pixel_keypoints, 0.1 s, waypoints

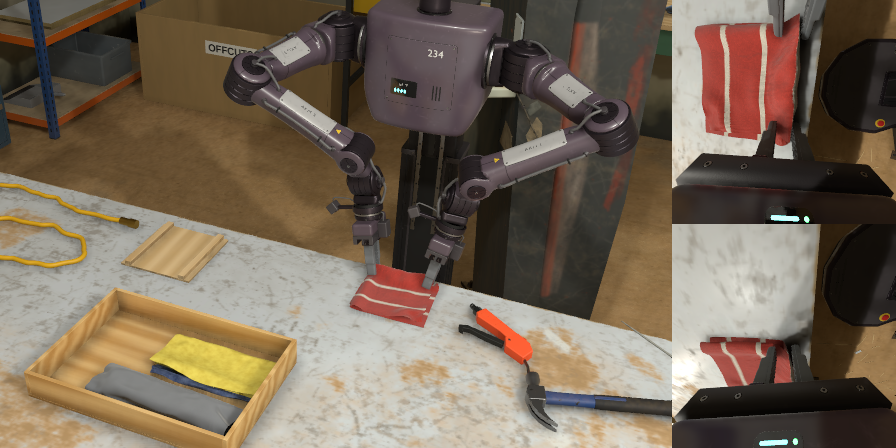R 87 100 1921, 10 96 28, 34 -29 89, 22. L 211 129 1885, -29 87 40, 34 -29 89, 20. Base. Camera 1114, 3 -85 -53

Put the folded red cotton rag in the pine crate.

R532489500534567502538560498 L609515500593578498589587502 B500500500
